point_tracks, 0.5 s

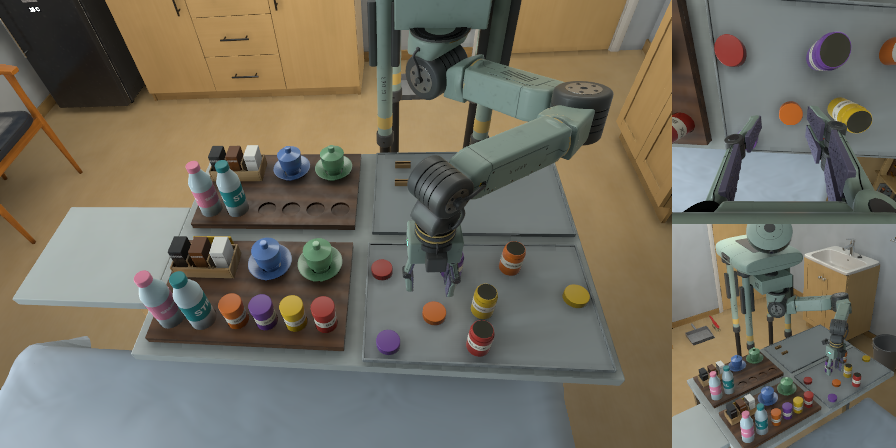R 170 106 815, 10 64 76, 99 -3 -10, 57. Base. Camera 804, -10 -65 -76
0: (432.8, 240.8, 0.724)
1: (406.9, 281.6, 0.819)
2: (450.0, 280.7, 0.811)
base: (0.000, 0.000, 0.000)

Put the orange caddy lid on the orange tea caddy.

0: (439.8, 262.6, 0.745)
1: (414.2, 299.1, 0.841)
2: (456.4, 300.2, 0.831)
